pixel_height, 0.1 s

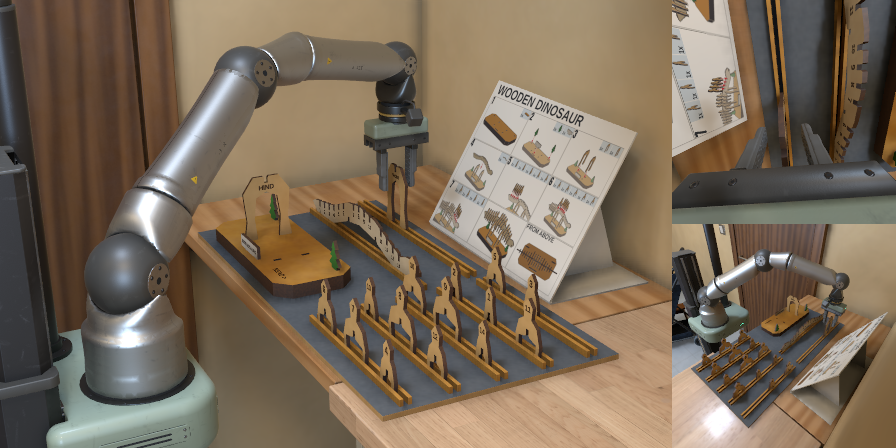R 92 647 1981, 0 100 0, -91 0 -42, 44. Base. Camera 750, -1 34 94, 100 3 0

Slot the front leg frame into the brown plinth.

R396180103500500500460 B500500500
